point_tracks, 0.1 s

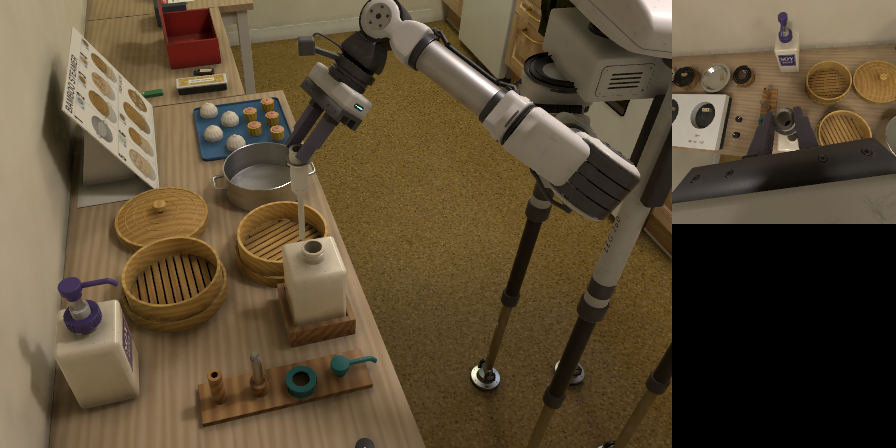R -56 -118 943, -58 77 26, -49 -58 65, 27. Base. Camera 1745, 0 -74 -67
0: (343.8, 81.7, 0.912)
1: (305.4, 154.4, 0.927)
2: (291.7, 139.1, 0.958)
base: (0.000, 0.000, 0.000)

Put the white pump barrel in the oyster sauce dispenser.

0: (352.7, 98.2, 0.927)
1: (314.1, 168.6, 0.945)
2: (301.8, 154.7, 0.972)
